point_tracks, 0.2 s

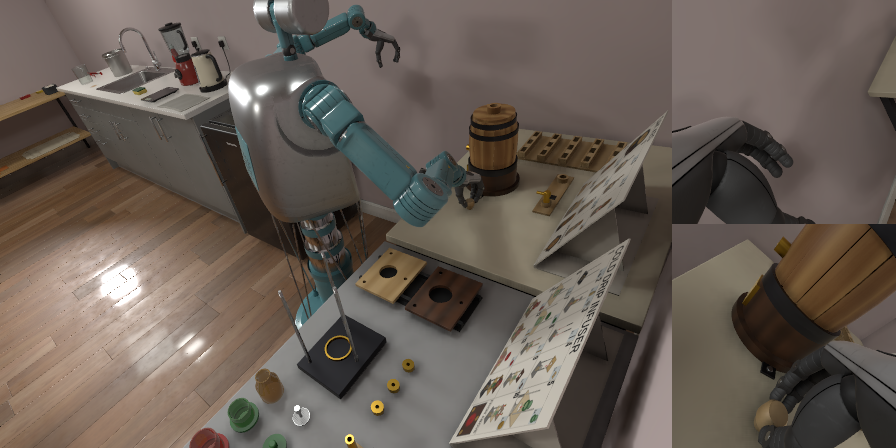R 428 -74 1259, 27 75 60, 82 -51 26, 23, tips 15 27 124, 24 65 125, 7 64 125. L 217 -672 1624, 21 77 60, -88 41 -22, 56, tips 15 -11 125, 24 -82 126, 6 -82 126. Base. Camera 1575, -21 -77 -60
0: (466.0, 168.6, 1.187)
1: (463.8, 203.1, 1.254)
2: (473.6, 196.5, 1.265)
3: (0.015, 0.027, 0.124)
4: (0.024, 0.065, 0.125)
5: (0.007, 0.064, 0.125)
10: (383.6, 29.4, 1.552)
11: (379.5, 63.4, 1.616)
12: (395.3, 57.5, 1.633)
13: (0.015, -0.011, 0.125)
14: (0.024, -0.082, 0.126)
15: (0.006, -0.082, 0.126)
base: (0.000, 0.000, 0.000)

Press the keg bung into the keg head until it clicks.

0: (466.0, 167.1, 1.184)
1: (465.5, 200.6, 1.253)
2: (471.9, 196.3, 1.260)
3: (0.016, 0.040, 0.120)
4: (0.023, 0.059, 0.123)
5: (0.006, 0.058, 0.123)
10: (383.6, 29.4, 1.552)
11: (379.4, 63.4, 1.616)
12: (395.3, 57.5, 1.633)
